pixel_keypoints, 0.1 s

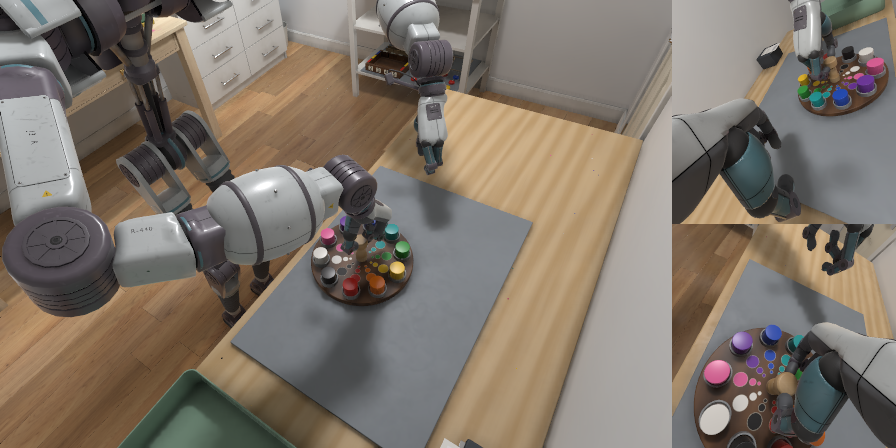R 60 52 960, -16 78 61, 75 -31 59, 15, tips 23 33 133, 26 82 134, 9 55 79. L 233 -160 1070, 8 65 76, -10 -75 65, 28, tips 24 -25 133, 25 -91 135, 9 -55 92. Base. Camera 846, -8 -65 -76

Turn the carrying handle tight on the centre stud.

R537475495519532511527531497t503512496i502487495m500500500 L592350500586396502590417497t500500500i500500500m500500500 B500500500
